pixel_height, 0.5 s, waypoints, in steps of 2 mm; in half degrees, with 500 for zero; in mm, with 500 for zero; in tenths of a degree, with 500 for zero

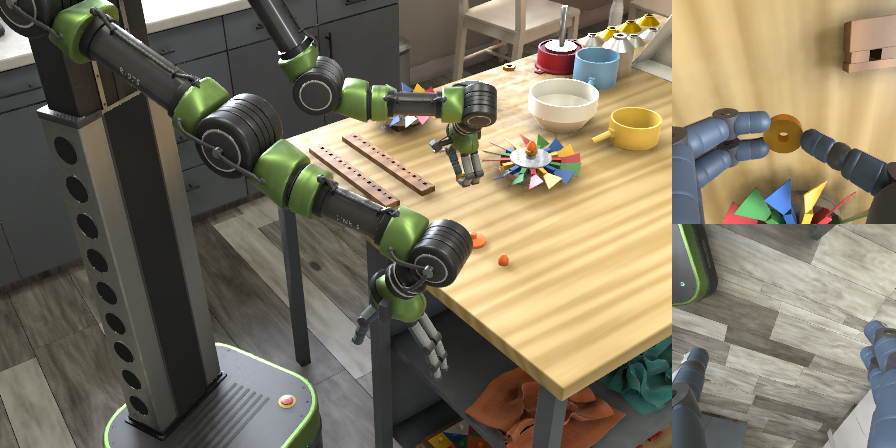R 49 880 912, 0 100 0, 85 0 -53, 126, tips 0 -75 146, 12 74 147, -12 74 147. L 242 960 1561, 2 100 0, -33 0 94, 22, tips 0 21 128, 12 -18 131, -12 -18 130. Base. Camera 1810, -3 56 82, 100 6 0

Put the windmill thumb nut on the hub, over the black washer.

R397351465 L442136453502476494486t500496498i500504498m500503499 B500500500
